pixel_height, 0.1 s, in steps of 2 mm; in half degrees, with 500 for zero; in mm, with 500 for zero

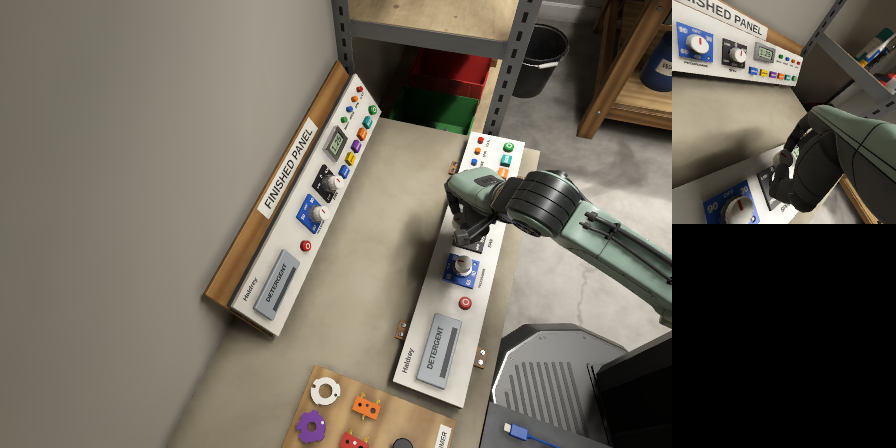R 166 713 416, -1 100 0, -26 0 97, 11, tips 23 35 128, 23 77 130, 8 54 76, -13 52 67. Camera 1646, -9 85 51, 99 10 0

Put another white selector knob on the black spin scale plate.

R467222467500530499489t500506498i501493497m500500500r500499501
